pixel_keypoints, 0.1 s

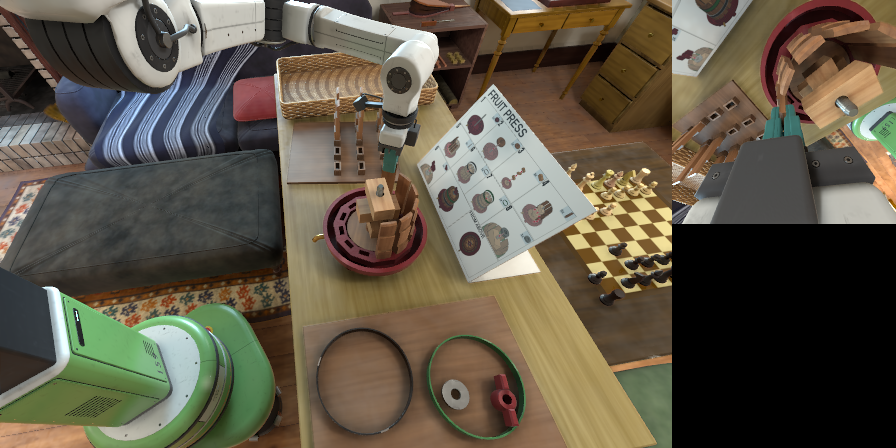R 128 -140 714, 2 57 82, -37 77 -53, 8. Base. Camera 705, -1 -57 -82

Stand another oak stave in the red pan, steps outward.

R559353515553411510551419516 B500500500
